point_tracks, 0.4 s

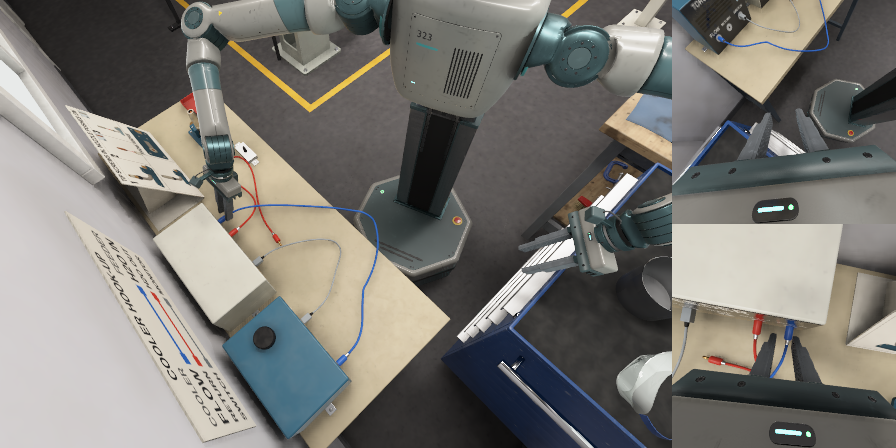R -355 -36 1132, -17 62 76, -69 -63 36, 29. L 451 82 828, -48 34 81, 9 -90 42, 45. Base. Camera 1862, -7 -43 -90
0: (221.7, 185.4, 1.040)
1: (228.9, 216.4, 1.123)
2: (220.2, 207.1, 1.141)
10: (579.8, 243.2, 0.731)
11: (524.7, 245.2, 0.842)
12: (528.7, 271.2, 0.814)
base: (0.000, 0.000, 0.000)

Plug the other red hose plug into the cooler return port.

0: (226.9, 179.9, 1.026)
1: (238.3, 212.5, 1.106)
2: (226.0, 206.7, 1.119)
10: (580.0, 243.0, 0.731)
11: (524.9, 245.0, 0.842)
12: (528.8, 271.0, 0.814)
